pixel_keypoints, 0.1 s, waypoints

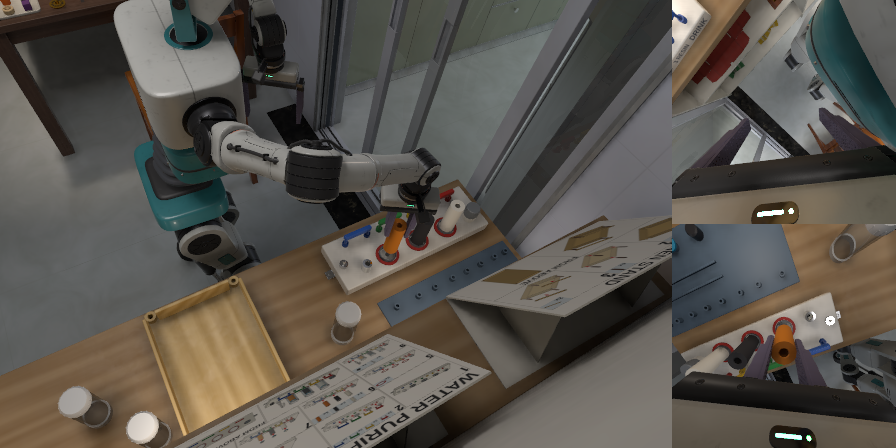R 153 18 1182, -9 52 85, -100 -7 -6, 37. L -170 -296 1268, -8 52 85, -99 -14 -1, 128. Base. Camera 1164, 9 -52 -85

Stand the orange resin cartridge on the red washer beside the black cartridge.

R567476519566516517547514517 L435283500410328500464341500 B500500500
